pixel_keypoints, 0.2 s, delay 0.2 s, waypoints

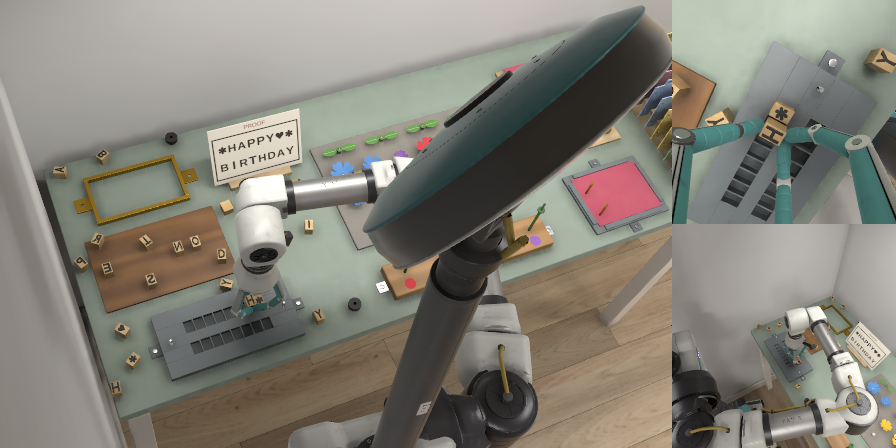R -162 160 1668, -13 48 87, 37 83 -41, 16, tips 0 -30 201, 6 3 199, -6 3 199. Base. Camera 1572, 11 -50 -86

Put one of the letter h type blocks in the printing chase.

R418587507414619505418634509t500506499i498496499m502496499
